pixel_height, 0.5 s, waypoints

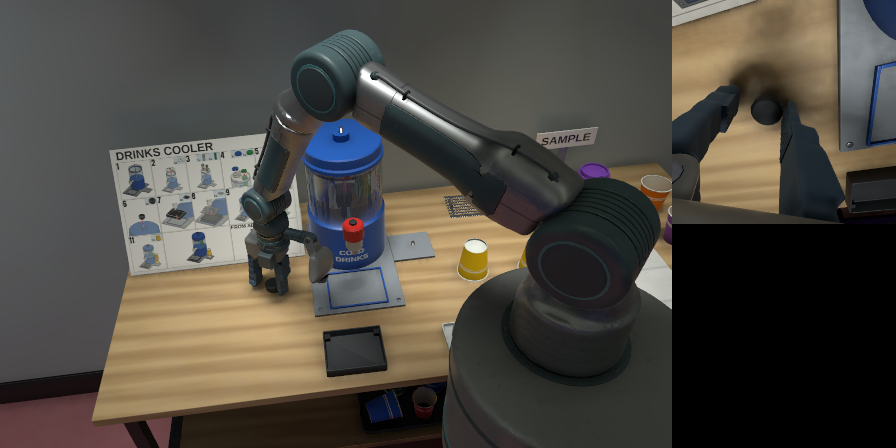R -181 919 887, -1 100 0, 92 1 -39, 54. Base. Camera 936, -4 64 77, 100 6 0

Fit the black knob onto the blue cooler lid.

R279287015500500500460
